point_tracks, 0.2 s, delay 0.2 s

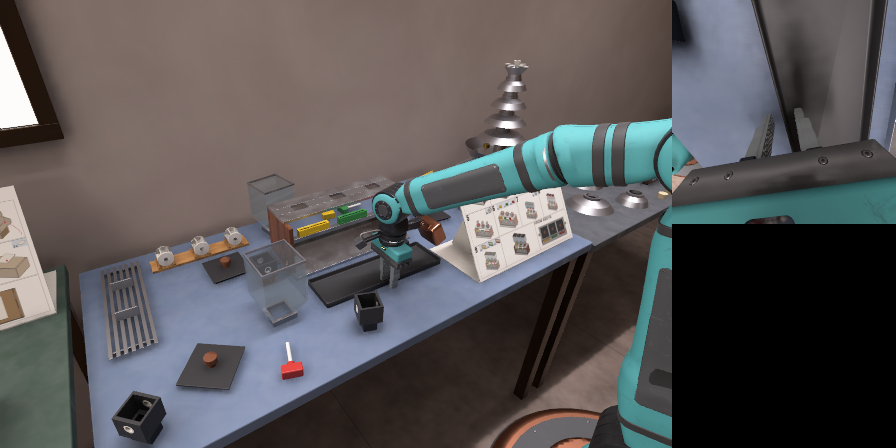R 139 145 1040, 1 86 50, -50 -43 75, 30. Base. Camera 668, -1 -86 -50
0: (390.7, 239.9, 0.980)
1: (393.7, 283.4, 1.022)
2: (382.4, 273.3, 1.059)
base: (0.000, 0.000, 0.000)

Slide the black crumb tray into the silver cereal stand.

0: (390.6, 240.1, 0.980)
1: (390.0, 280.5, 1.033)
2: (385.4, 276.4, 1.048)
